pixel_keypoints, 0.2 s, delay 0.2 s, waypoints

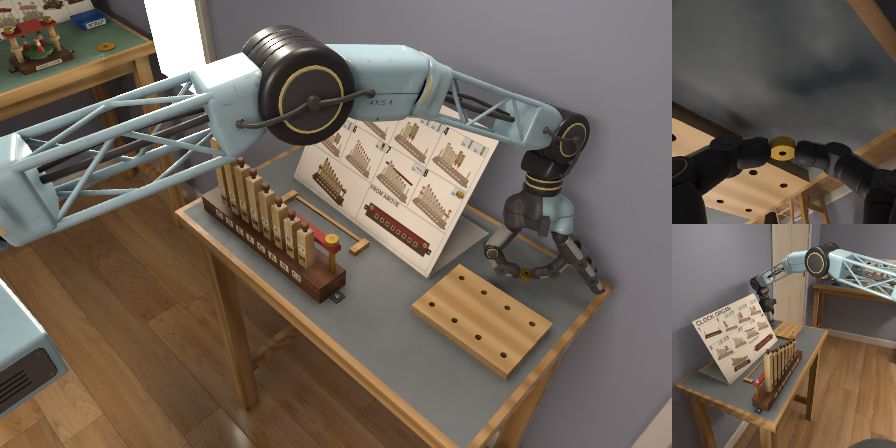R 352 96 1009, 1 88 48, 99 7 -15, 20, tips 0 -24 157, 30 119 162, 0 19 159, -30 117 163. Camera 796, 0 -73 -68

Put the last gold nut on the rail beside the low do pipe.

R686463418668556422683558424t500502499i500487508m500495499r500489508
